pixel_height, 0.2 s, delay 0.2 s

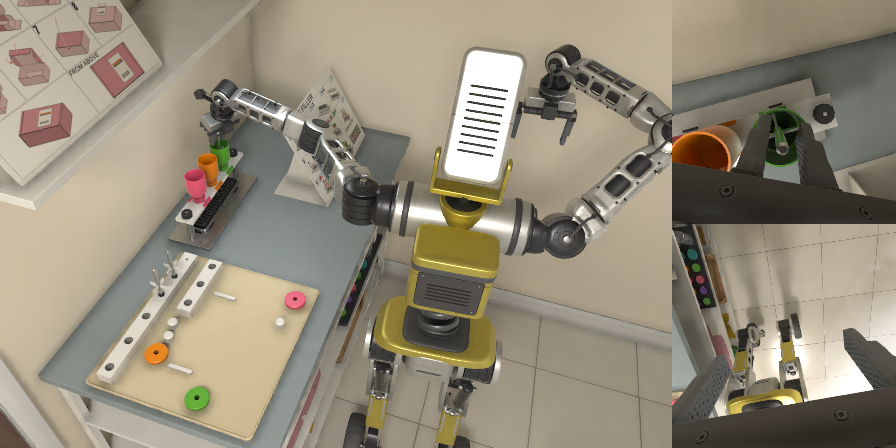R 531 835 1187, 0 100 0, 97 0 -23, 110. L -345 1032 1426, -27 93 27, 71 0 70, 26. Base. Camera 1250, 1 70 72, 100 -2 0

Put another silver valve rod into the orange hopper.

R537135415 L215131241 B500500500
